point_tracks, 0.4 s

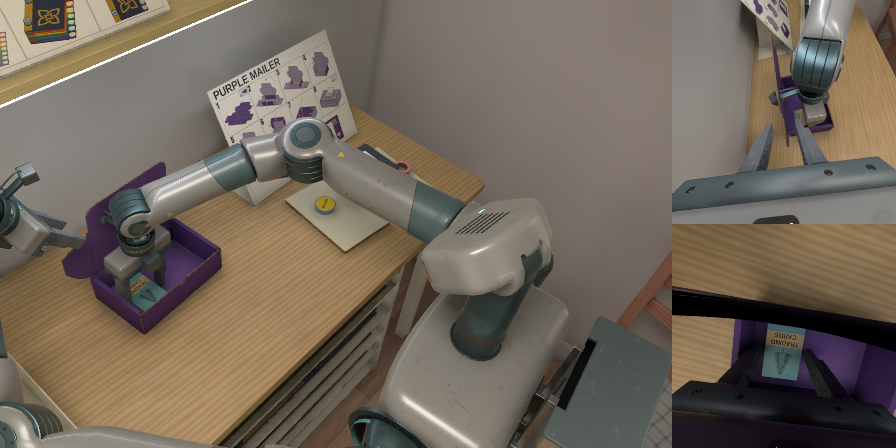R -408 144 1293, -16 63 76, 57 -56 60, 77. L -482 17 1091, 18 17 97, 79 57 -24, 40. Base. Camera 1097, 10 -68 -73
0: (138.5, 257.5, 1.202)
1: (125.3, 305.6, 1.264)
2: (160.1, 276.7, 1.322)
10: (21.2, 221.2, 0.974)
11: (77.9, 242.4, 1.083)
12: (55.1, 223.2, 1.098)
base: (0.000, 0.000, 0.000)

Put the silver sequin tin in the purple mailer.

0: (140.8, 239.2, 1.147)
1: (126.9, 290.5, 1.209)
2: (163.1, 261.0, 1.267)
10: (21.3, 221.0, 0.974)
11: (77.9, 242.3, 1.084)
12: (55.2, 223.1, 1.098)
